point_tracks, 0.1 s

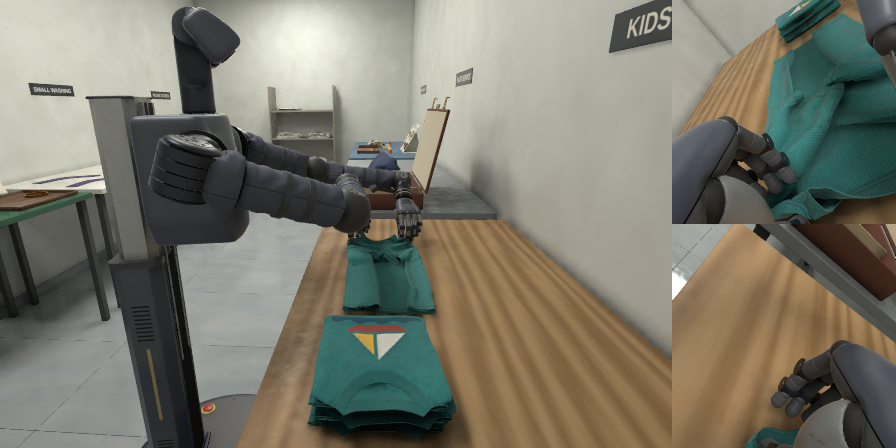R 56 40 1273, 5 95 31, 26 -32 91, 26, tips 15 26 124, 21 67 126, 4 67 125, -12 68 121, -28 69 110. L 218 43 1256, -2 100 -1, -4 1 100, 27, tips 15 -26 124, 21 -68 125, 4 -68 125, -12 -68 122, -27 -70 109. Base. Camera 443, -2 -96 -29
0: (350.3, 200.2, 1.236)
1: (350.3, 237.4, 1.252)
2: (353.4, 232.6, 1.294)
3: (0.015, 0.026, 0.124)
4: (0.021, 0.067, 0.126)
5: (0.004, 0.067, 0.125)
6: (-0.012, 0.068, 0.121)
7: (-0.028, 0.069, 0.110)
10: (402.0, 199.7, 1.256)
11: (399.7, 236.0, 1.279)
12: (402.8, 236.4, 1.232)
13: (0.015, -0.026, 0.124)
14: (0.021, -0.068, 0.125)
15: (0.004, -0.068, 0.125)
16: (-0.012, -0.068, 0.122)
17: (-0.027, -0.070, 0.109)
base: (0.000, 0.000, 0.000)

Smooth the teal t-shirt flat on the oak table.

0: (350.1, 200.2, 1.237)
1: (350.4, 237.1, 1.258)
2: (353.5, 231.9, 1.299)
10: (402.0, 199.4, 1.258)
11: (399.5, 235.4, 1.284)
12: (402.7, 236.2, 1.237)
